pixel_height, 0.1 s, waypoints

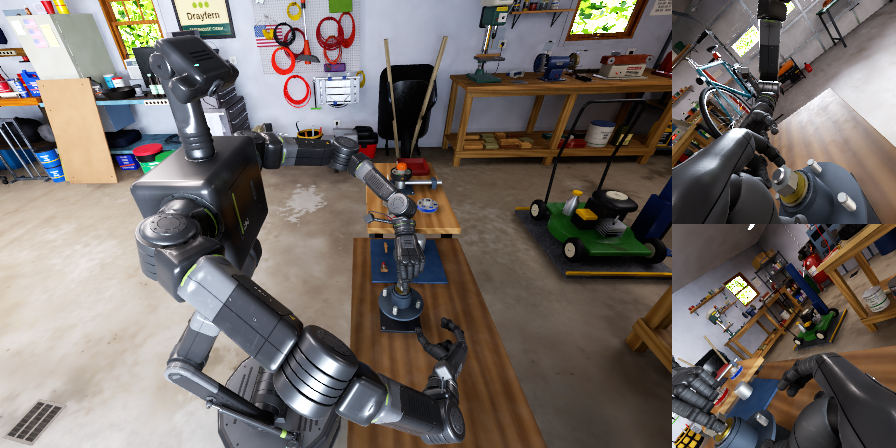R 212 656 467, -27 17 95, 96 0 28, 55, tips 15 12 125, 23 82 126, 7 82 125, -10 40 66, -21 40 59. L 162 644 614, 0 97 -26, -1 26 97, 38, tips 15 -12 124, 15 -85 125, 7 -44 70, -10 -40 61, -22 -40 55. Base. Camera 776, -3 57 82, 100 4 0

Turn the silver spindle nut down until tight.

R432328120500500500499t500500500i500500500m500500500r500501499l500500500 L401281129494500499499t500501500i500503500m500500502r500501503l501502503 B500500500
